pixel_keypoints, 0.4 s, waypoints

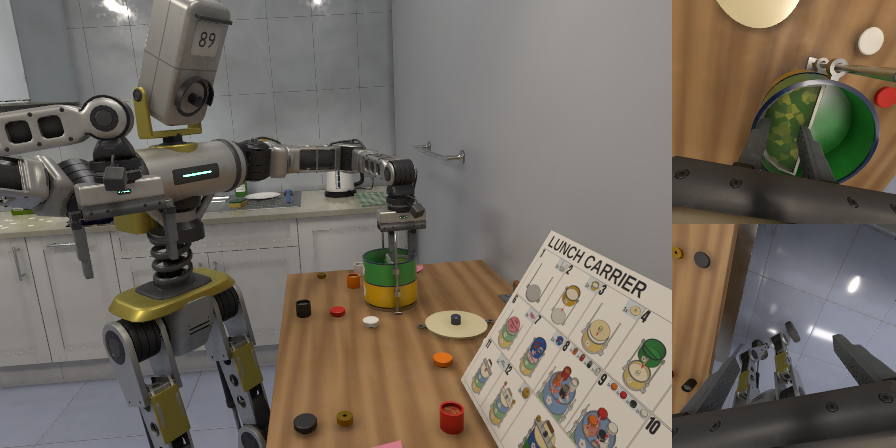R -306 54 715, 6 97 24, -81 18 -56, 110. L 163 81 1175, 6 97 24, -99 8 -8, 33. Base. Camera 481, -6 -97 -24

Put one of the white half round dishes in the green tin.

R284434500 L563482502556554502573551501 B500500500
